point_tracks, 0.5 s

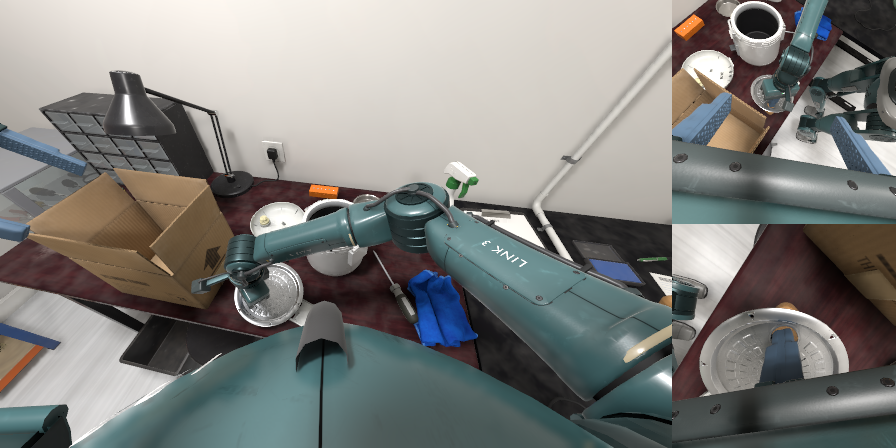R -219 176 565, -27 57 77, -61 -72 33, 0. L -350 -37 270, 68 37 63, 22 72 -65, 110. Base. Head -2 47. Camera 580, 0 -68 -74
0: (246.0, 274.0, 0.472)
1: (249.9, 296.2, 0.561)
2: (246.1, 289.7, 0.568)
10: (-163.3, 129.3, 0.194)
11: (4.3, 232.5, 0.228)
12: (73.8, 162.6, 0.313)
base: (0.000, 0.000, 0.000)
head: (-0.044, 0.827)

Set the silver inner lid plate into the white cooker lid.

0: (249.6, 275.7, 0.473)
1: (253.2, 297.7, 0.563)
2: (249.3, 291.1, 0.569)
10: (-162.8, 129.4, 0.195)
11: (4.6, 232.4, 0.228)
12: (74.0, 162.6, 0.313)
